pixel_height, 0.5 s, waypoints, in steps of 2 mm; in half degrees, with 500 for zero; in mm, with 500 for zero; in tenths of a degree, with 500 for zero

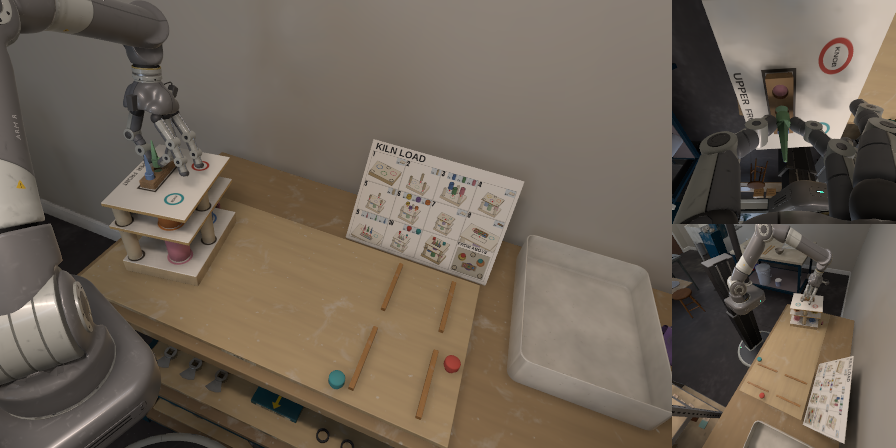R -380 592 849, -2 97 -25, 95 -5 -29, 14, tips 0 -21 175, 30 94 176, 0 16 178, -30 94 176. Base. Camera 1711, 5 67 74, 100 -8 0

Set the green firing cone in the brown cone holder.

R156161552499500499486t500513495i500500500m500479491r500500500 B500500500
